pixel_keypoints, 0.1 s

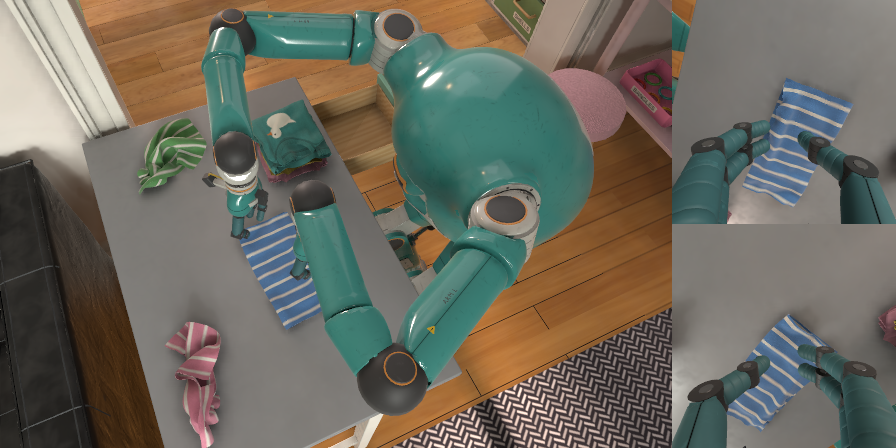R -177 -2 1090, -3 50 87, 33 -81 48, 30, tips 0 -24 145, 12 23 147, -12 23 146. L -40 81 1046, -1 49 87, -67 64 -37, 30, tips 0 24 146, 12 -23 146, -12 -23 147. Base. Camera 1740, 2 -50 -87

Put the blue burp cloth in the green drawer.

R406455498410520497418485500t500500500i500500500m500500500 L476514505471568505483544505t500500500i500500500m500500500
